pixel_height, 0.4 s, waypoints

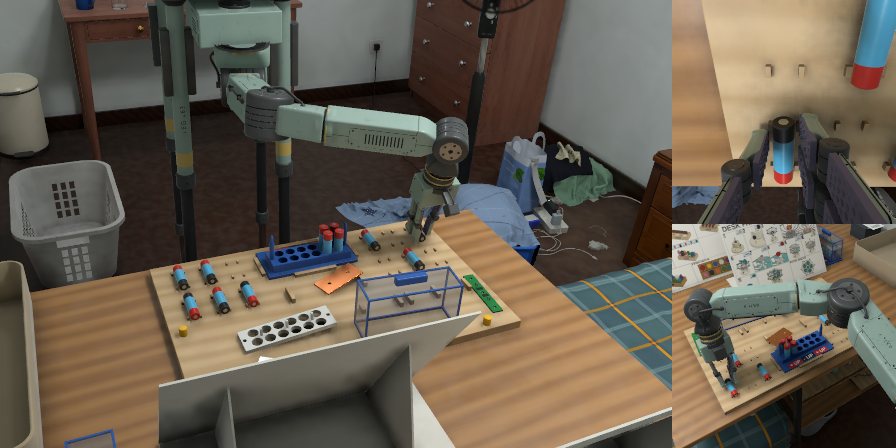R 220 786 1265, -10 97 23, -92 0 -39, 23. Base. Camera 833, 2 53 85, 100 -4 0

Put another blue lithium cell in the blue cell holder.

R420229044500500499489 B500500500
